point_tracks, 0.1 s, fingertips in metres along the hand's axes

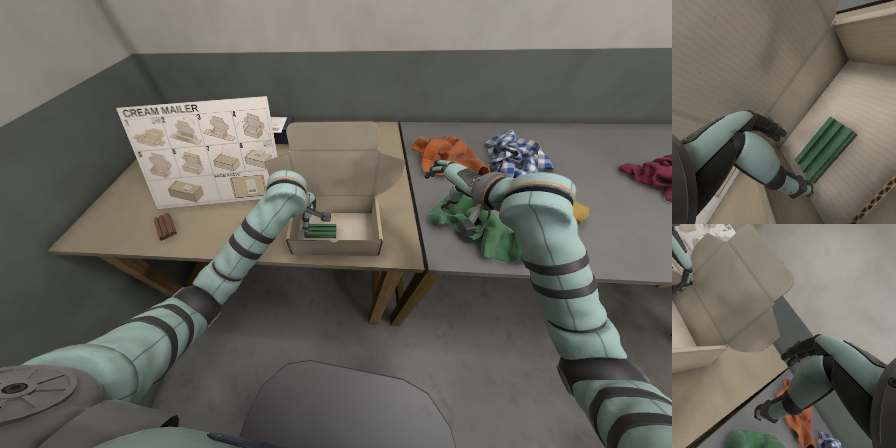R 231 -77 509, -6 21 98, -34 -92 18, 68, tips 13 -1 104, 18 79 106, 3 80 105. L -75 -15 625, -3 64 76, -12 76 -64, 69, tips 12 1 105, 17 -79 105, 4 -82 105. Base. Head 10 44. Camera 552, -3 -60 -80
0: (471.1, 164.8, 0.392)
1: (444.8, 206.9, 0.501)
2: (428.6, 172.1, 0.517)
3 thumb: (0.013, -0.001, 0.104)
4 index: (0.018, 0.079, 0.106)
5 middle: (0.003, 0.080, 0.105)
10: (305.0, 184.4, 0.533)
11: (305.0, 230.1, 0.596)
12: (311.3, 206.5, 0.653)
13 thumb: (0.012, 0.001, 0.105)
14 index: (0.017, -0.079, 0.105)
15 middle: (0.004, -0.082, 0.105)
base: (0.000, 0.000, 0.000)
head: (0.174, 0.767)

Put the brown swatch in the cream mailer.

0: (470.7, 164.8, 0.392)
1: (444.6, 206.9, 0.501)
2: (428.5, 172.2, 0.517)
4 index: (0.018, 0.080, 0.106)
10: (287.3, 173.6, 0.508)
11: (285.5, 222.2, 0.571)
12: (298.4, 199.4, 0.627)
14 index: (0.017, -0.080, 0.105)
15 middle: (0.004, -0.080, 0.105)
